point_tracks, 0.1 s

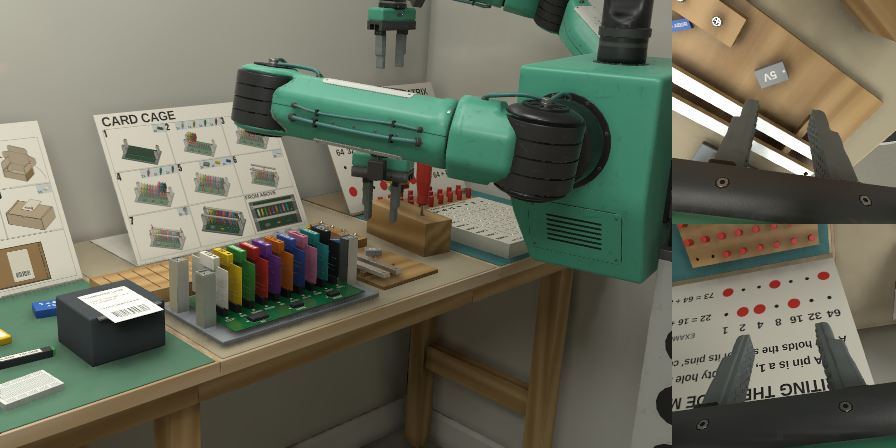R 123 -368 1918, -3 96 29, -74 18 -65, 50. L 86 -19 1623, -3 96 29, 93 14 -35, 41. Base. Camera 549, 3 -96 -29
0: (391.6, 7.1, 1.883)
1: (399.7, 60.6, 1.941)
2: (378.2, 62.2, 1.895)
10: (382.7, 152.3, 1.588)
11: (394.5, 215.4, 1.612)
12: (364.8, 211.2, 1.634)
base: (0.000, 0.000, 0.000)

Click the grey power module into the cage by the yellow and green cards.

0: (391.5, 7.2, 1.884)
1: (399.6, 60.7, 1.942)
2: (378.1, 62.3, 1.896)
10: (378.8, 158.9, 1.601)
11: (391.0, 219.9, 1.636)
12: (359.9, 218.6, 1.636)
base: (0.000, 0.000, -0.001)
